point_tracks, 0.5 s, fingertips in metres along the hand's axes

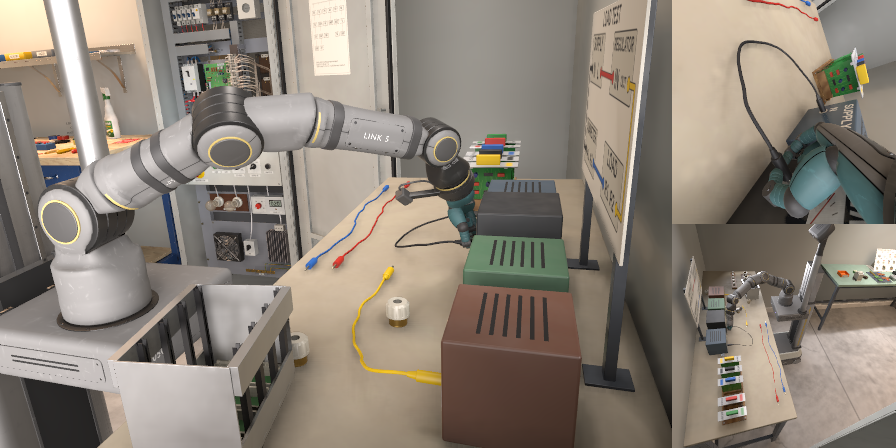R 239 41 895, 32 95 2, 36 -15 92, 5, tips 18 26 90, 16 49 91, 6 38 52. Base. Camera 372, -7 -95 -31
0: (450.5, 181.0, 0.893)
1: (471.8, 247.8, 0.884)
2: (473.5, 245.1, 0.907)
3 thumb: (0.018, 0.026, 0.090)
4 index: (0.016, 0.049, 0.091)
5 middle: (0.006, 0.038, 0.052)
base: (0.000, 0.000, 0.000)

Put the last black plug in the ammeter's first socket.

0: (435.8, 179.5, 0.901)
1: (456.2, 246.1, 0.890)
2: (458.7, 242.9, 0.918)
3 thumb: (0.016, 0.023, 0.090)
4 index: (0.015, 0.055, 0.091)
5 middle: (0.006, 0.037, 0.057)
